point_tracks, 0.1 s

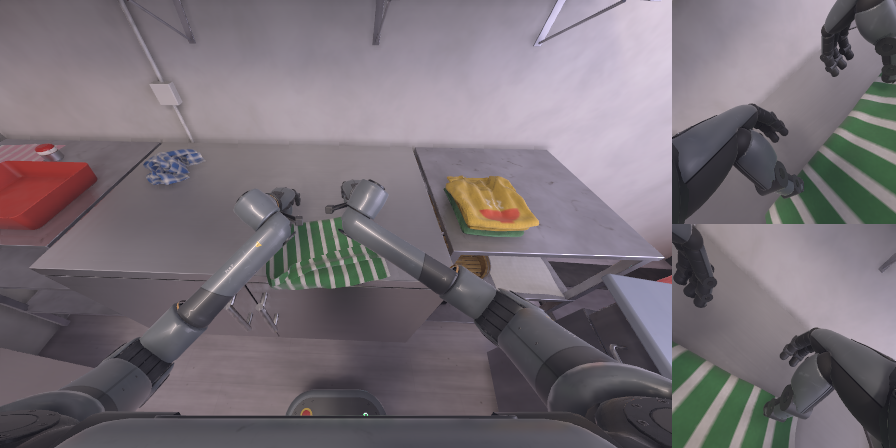R 41 -60 722, -2 46 89, -11 -88 46, 67, tips 17 5 124, 27 89 125, 6 88 124, -16 89 121. L -139 -34 702, 2 46 89, -13 88 -45, 67, tips 17 -5 124, 27 -88 125, 6 -89 125, -16 -89 121. Base. Head 0 49. Camera 554, 0 -66 -75
0: (350.9, 181.1, 0.616)
1: (349.7, 216.3, 0.702)
2: (346.0, 193.4, 0.742)
3: (0.017, 0.005, 0.124)
4: (0.027, 0.089, 0.125)
5: (0.006, 0.088, 0.124)
6: (-0.016, 0.089, 0.121)
10: (281.8, 189.7, 0.596)
11: (287.4, 224.6, 0.683)
12: (293.5, 200.7, 0.722)
13: (0.017, -0.005, 0.124)
14: (0.027, -0.088, 0.125)
15: (0.006, -0.089, 0.125)
16: (-0.016, -0.089, 0.121)
base: (0.000, 0.000, 0.000)
head: (0.000, 0.849)

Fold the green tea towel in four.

0: (350.6, 183.6, 0.623)
1: (349.4, 218.1, 0.709)
2: (345.8, 195.2, 0.749)
4: (0.027, 0.089, 0.124)
5: (0.006, 0.089, 0.124)
6: (-0.017, 0.089, 0.121)
10: (282.4, 192.1, 0.602)
11: (287.9, 226.3, 0.689)
12: (293.9, 202.4, 0.729)
13: (0.017, -0.004, 0.124)
14: (0.027, -0.089, 0.125)
15: (0.006, -0.088, 0.124)
16: (-0.017, -0.089, 0.121)
head: (-0.002, 0.849)
